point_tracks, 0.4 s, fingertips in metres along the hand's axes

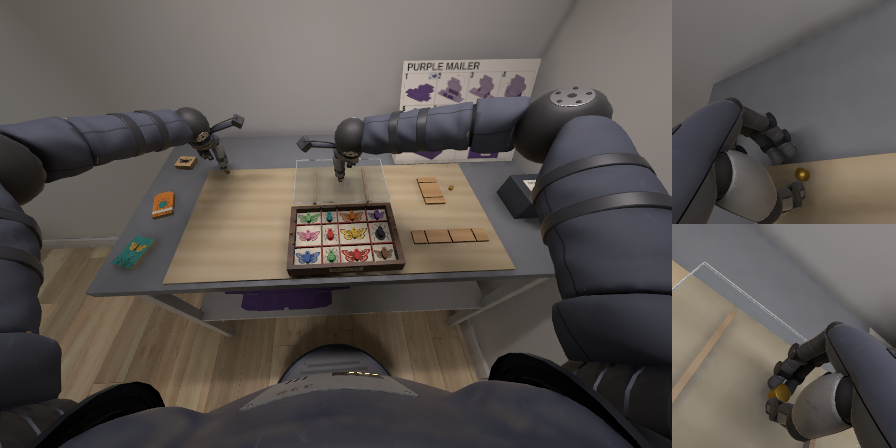R 13 -147 676, 0 58 81, -4 -81 58, 6, tips 16 35 124, 23 56 125, 7 57 125, -10 40 61, -21 40 55. L -364 -194 728, 0 58 81, 45 73 -52, 24, tips 15 -27 124, 23 -67 125, 6 -67 125, -10 -40 65, -21 -39 59. Base. Camera 524, 0 -58 -81
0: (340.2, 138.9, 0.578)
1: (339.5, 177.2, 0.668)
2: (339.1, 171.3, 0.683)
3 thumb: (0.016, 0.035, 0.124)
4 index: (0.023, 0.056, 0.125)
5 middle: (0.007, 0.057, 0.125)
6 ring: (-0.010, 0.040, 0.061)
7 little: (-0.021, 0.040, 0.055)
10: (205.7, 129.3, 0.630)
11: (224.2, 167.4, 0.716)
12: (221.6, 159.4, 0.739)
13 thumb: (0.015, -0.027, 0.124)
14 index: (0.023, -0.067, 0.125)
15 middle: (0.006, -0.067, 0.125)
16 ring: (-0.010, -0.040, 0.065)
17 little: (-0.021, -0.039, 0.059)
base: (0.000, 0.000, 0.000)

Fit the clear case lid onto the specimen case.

0: (341.2, 140.8, 0.510)
1: (340.7, 182.3, 0.602)
2: (340.2, 177.2, 0.613)
3 thumb: (0.017, 0.047, 0.120)
4 index: (0.022, 0.051, 0.123)
5 middle: (0.006, 0.051, 0.122)
6 ring: (-0.010, 0.041, 0.057)
7 little: (-0.021, 0.041, 0.052)
10: (205.6, 129.2, 0.629)
11: (224.2, 167.5, 0.715)
12: (221.6, 159.2, 0.739)
13 thumb: (0.015, -0.026, 0.124)
